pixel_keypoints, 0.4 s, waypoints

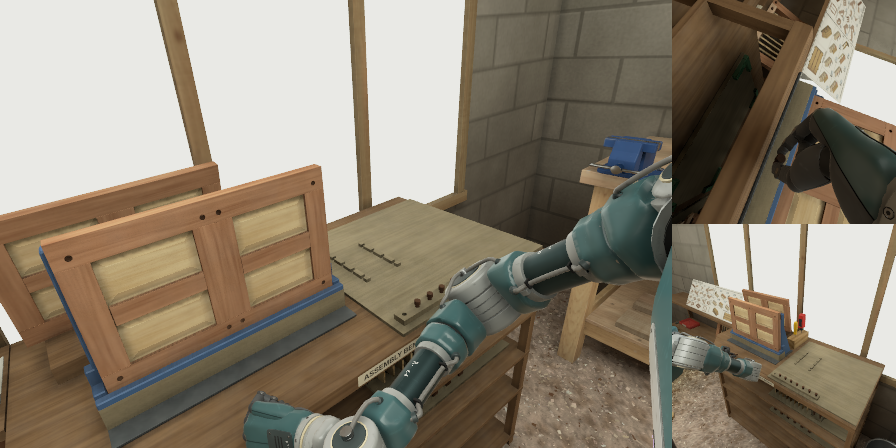R -104 303 634, -16 -3 99, -98 15 -16, 2, tips 14 35 124, 16 59 125, 7 44 66, -10 41 59, -21 40 53. Base. Camera 567, -8 -90 -43

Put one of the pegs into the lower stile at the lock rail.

R437836500442769500431773501t501508498i501493498m500501499r499501499l501500500 B500500500
